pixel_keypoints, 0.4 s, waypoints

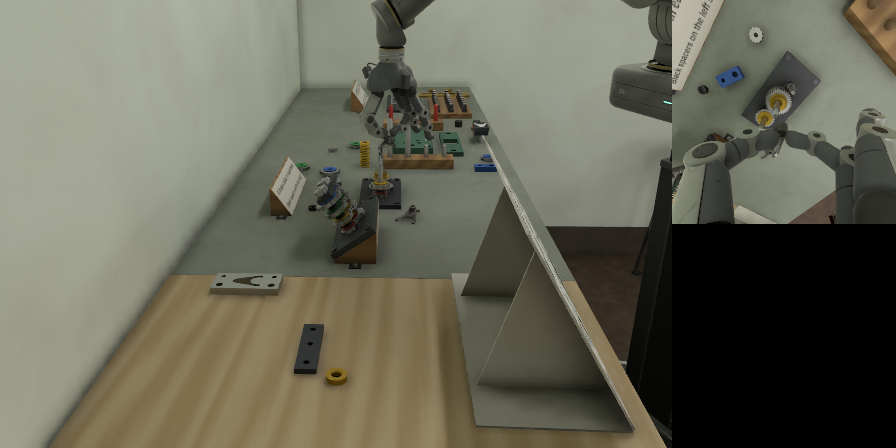R 127 -211 1540, 1 92 38, 86 -20 47, 7, tips 0 -18 159, 30 105 172, 0 12 160, -30 96 176. Base. Camera 552, -3 -92 -38

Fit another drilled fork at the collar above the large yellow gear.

R547285531542360530549359527t500507496i500504497m500491494r500500500 B500500500
